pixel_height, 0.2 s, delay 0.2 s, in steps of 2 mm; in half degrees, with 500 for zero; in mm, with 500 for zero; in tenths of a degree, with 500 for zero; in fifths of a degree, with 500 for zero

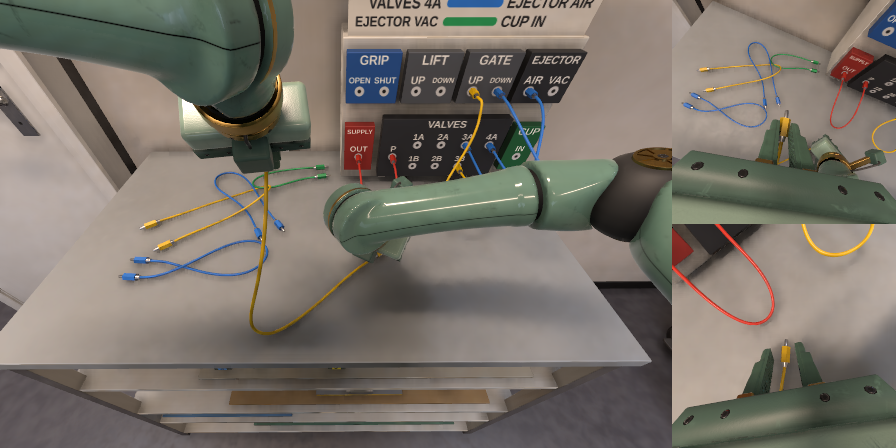R 90 425 357, 29 82 49, 86 -1 -50, 31. L -92 202 311, -10 81 57, 98 0 18, 13. Base. Head 0 46. Camera 1287, 0 72 69, 100 0 0

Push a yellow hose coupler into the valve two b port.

R378250418500500500500 L264159542500500500487 B500500500 E500499
